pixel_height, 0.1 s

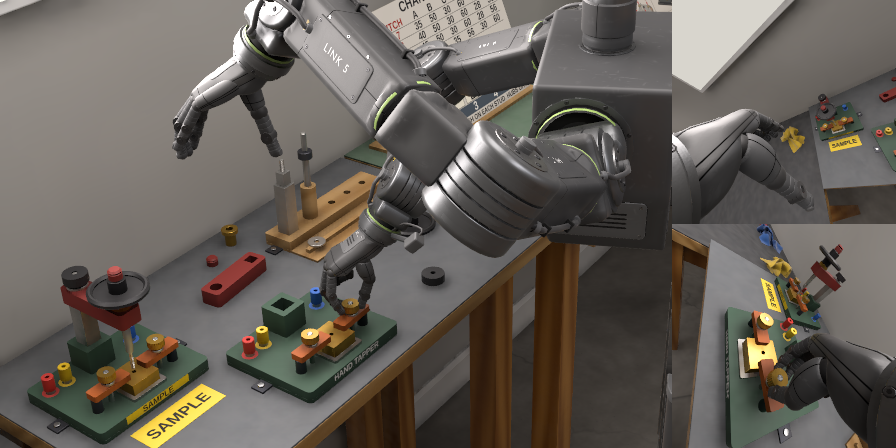R -42 942 1393, 0 100 0, -99 0 -15, 17, tips 13 23 104, 21 54 105, 4 51 104, -8 36 47, -18 35 42. L -152 538 1119, 0 100 0, 97 0 -26, 81, tips 13 10 103, 18 -89 104, 3 -90 105, -11 -90 102, -24 -88 86. Base. Camera 1010, -3 50 87, 100 7 0

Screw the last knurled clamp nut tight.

R349303069500500500485t509523491i496484494m501493497r500500500l500500500 L231145472500500500500 B500500500
